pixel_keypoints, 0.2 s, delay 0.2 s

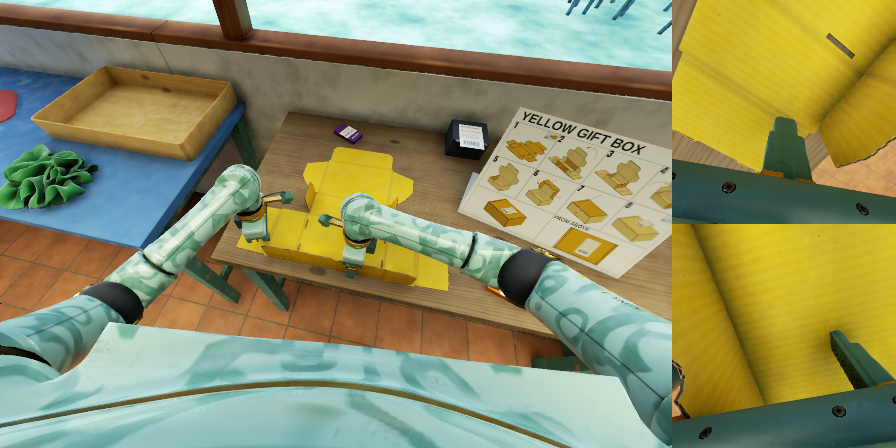R 49 91 655, 0 51 86, 23 -84 50, 90. L -192 34 663, 1 52 85, 16 84 -51, 0. Base. Head 6 59. Camera 620, 0 -52 -85

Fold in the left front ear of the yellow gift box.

R521519520513580509521526515 L403518451417558455420543462
